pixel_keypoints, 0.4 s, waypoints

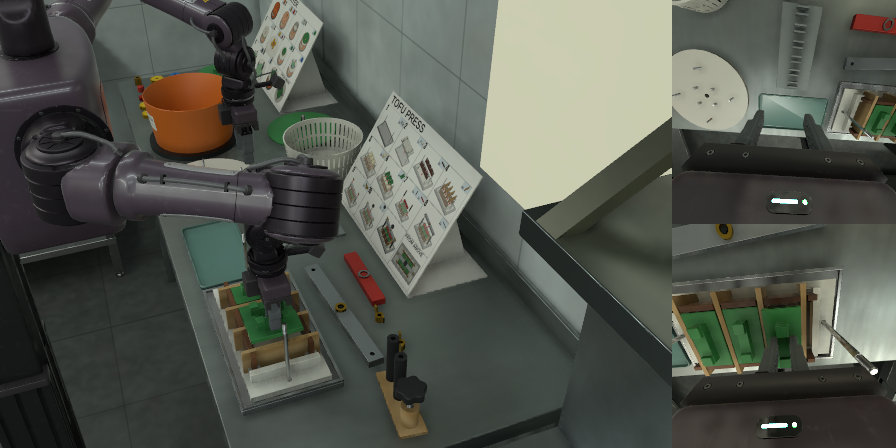R -114 173 1316, 2 81 58, 35 54 -77, 15. L -198 -159 1570, 2 81 58, 35 54 -77, 56. Base. Camera 1008, -2 -81 -58

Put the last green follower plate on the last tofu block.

R432564499435634496439648501 L403315500412402500404378500 B500500500
